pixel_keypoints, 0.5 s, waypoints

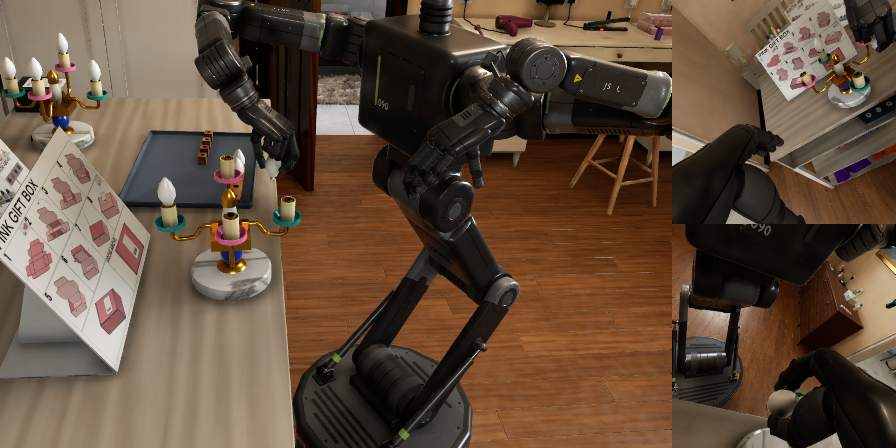R -125 -121 1291, -8 84 53, 98 16 -10, 25, tips 15 26 124, 23 66 125, 7 66 125, -10 43 56, -22 42 50. L 171 -64 1017, -6 85 52, 97 -7 22, 96, tips 15 12 123, 21 -106 124, 4 -106 125, -13 -107 122, -28 -104 102. Base. Camera 1652, 5 -85 -52

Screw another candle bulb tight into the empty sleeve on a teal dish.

R456328430444417430461419435t500512497i499494498m500493498r500500500l501500500 L618331499640434500572442499 B500500500
